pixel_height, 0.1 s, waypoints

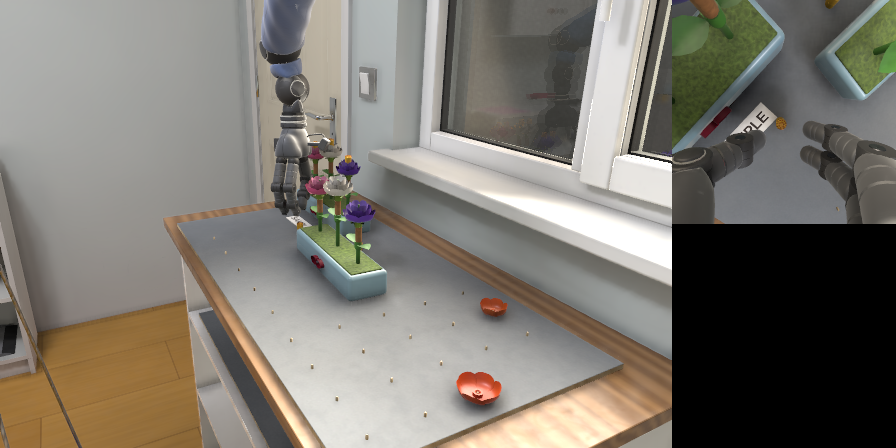R -94 391 1184, 2 99 -11, -38 -10 -92, 39, tips 0 -31 177, 15 30 178, -15 30 178. Base. Camera 469, 0 35 94, 100 0 0

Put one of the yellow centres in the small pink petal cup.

R295206072501502500499t500502500i500497500m500498500 B500500500
